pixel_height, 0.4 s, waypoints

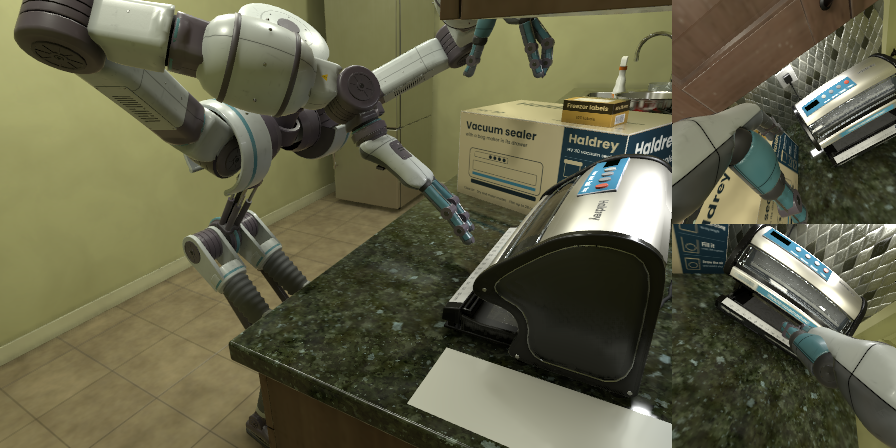R 103 337 789, -11 99 7, 82 13 -56, 35, tips 72 128 92, 38 177 119, 6 189 126. L 345 88 1004, 0 100 0, -83 0 56, 119, tips 21 14 152, 30 -130 154, 6 -130 154. Camera 452, -2 38 92, 100 6 0

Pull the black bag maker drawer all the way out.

R423254064500500500501t500500501i500500500m500500500 L503068364
